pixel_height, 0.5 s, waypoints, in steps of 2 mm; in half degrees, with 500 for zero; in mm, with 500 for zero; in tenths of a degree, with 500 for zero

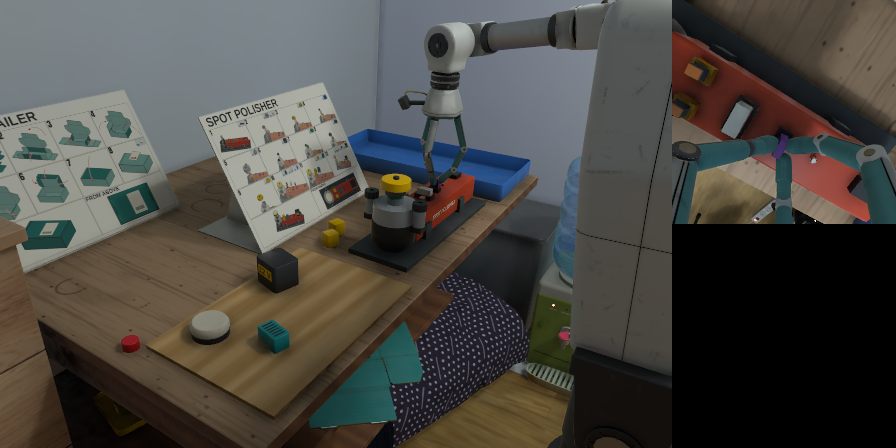R 227 446 1157, 0 100 0, 55 0 83, 7, tips 0 -12 199, 7 4 199, -8 4 198. Base. Camera 1297, 0 44 90, 100 0 0

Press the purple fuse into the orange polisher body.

R435179424500500500493t500512496i496493497m505492497 B500500500
